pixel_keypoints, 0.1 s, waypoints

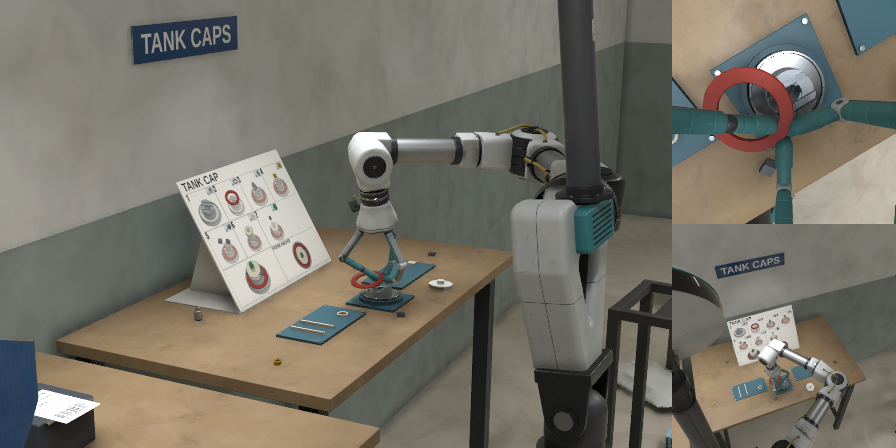R 102 137 2230, 11 91 41, 99 -13 3, 10, tips 0 -12 167, 10 6 166, -10 6 167. Base. Camera 731, 0 -97 -25

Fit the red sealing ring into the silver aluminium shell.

R545515509543594505552591507t500505497i499497499m501496499 B500500500
